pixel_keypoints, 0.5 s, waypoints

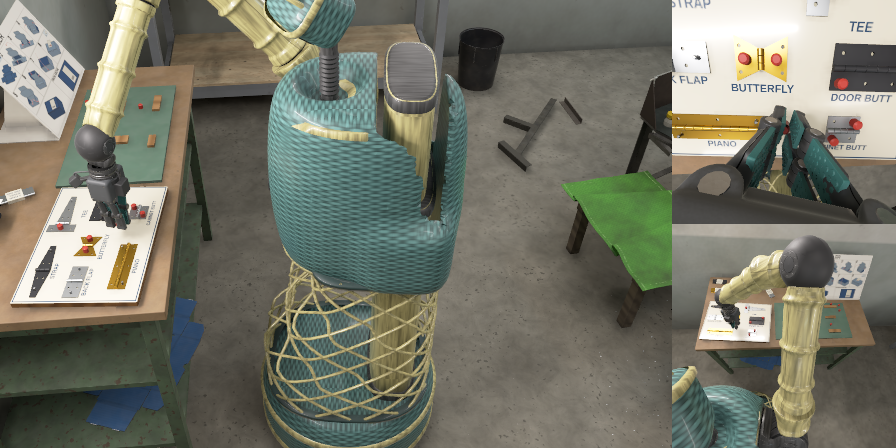R -536 -11 1705, 0 74 67, 25 -65 72, 8. Base. Camera 1208, 0 -74 -67

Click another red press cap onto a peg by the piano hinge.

R272458487282519489286510486 B500500500
